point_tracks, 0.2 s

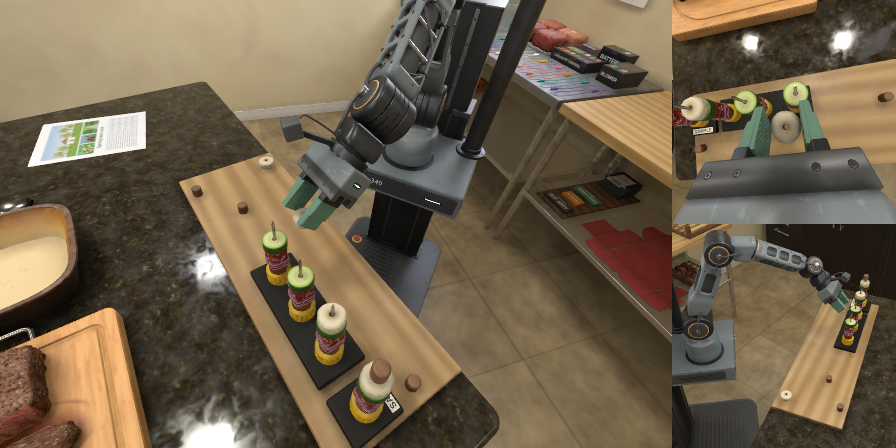R -51 -20 500, -63 74 23, -56 -63 54, 36. Base. Camera 552, 5 -68 -74
0: (351.2, 148.6, 0.472)
1: (311.2, 221.9, 0.485)
2: (292.9, 199.5, 0.515)
base: (0.000, 0.000, 0.000)

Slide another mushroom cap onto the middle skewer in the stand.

0: (370.3, 156.9, 0.434)
1: (326.0, 235.9, 0.447)
2: (306.0, 211.8, 0.476)
